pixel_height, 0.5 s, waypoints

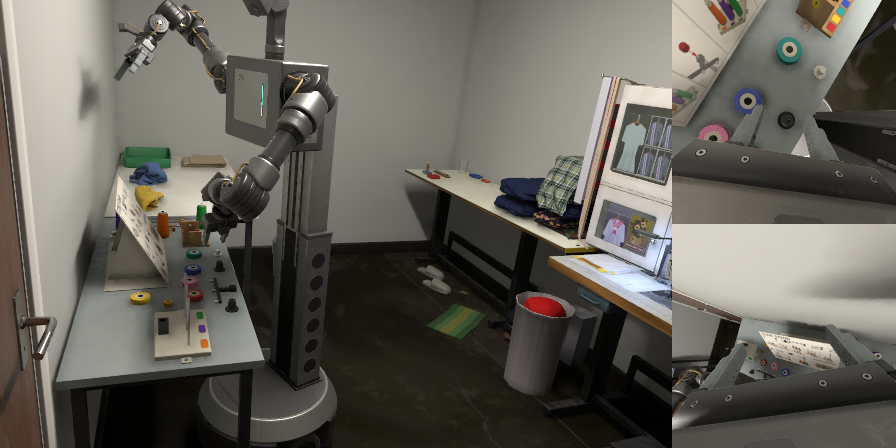R -691 120 1773, -30 73 -61, -68 28 68, 110. L -362 637 1646, -28 88 39, 78 -3 62, 56. Base. Camera 750, 3 31 95, 100 -9 0

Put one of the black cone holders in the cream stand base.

R124072631 L221253066496506501500 B500500500
